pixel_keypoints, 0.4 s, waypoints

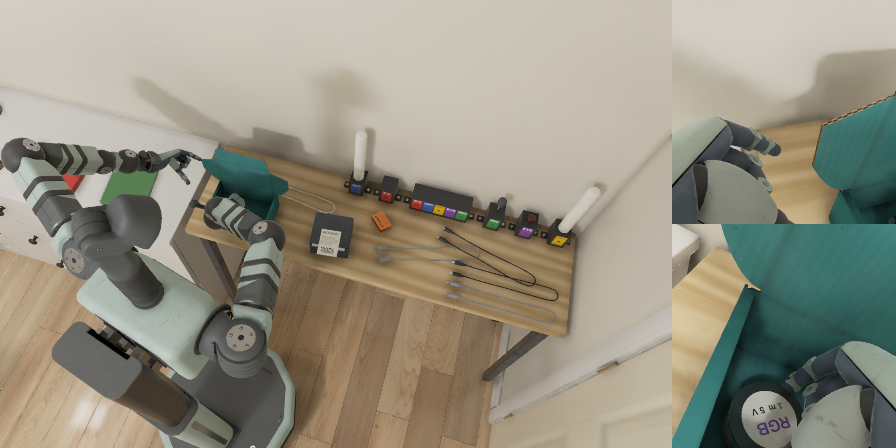R -344 -50 1698, -27 26 93, 59 -72 37, 35, tips 13 5 105, 12 67 105, 5 38 53, -8 36 47. L -447 -169 1632, 72 52 46, -20 79 -58, 60, tips 13 10 103, 13 -89 104, 5 -37 62, -8 -34 56. Base. Camera 1495, 0 -47 -88

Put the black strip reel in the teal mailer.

R397460501387486500400466502t500497500i500503500m500500500r500500500 L324384500351434498362402502t499500500i500501500m500500500r500500500 B500500500
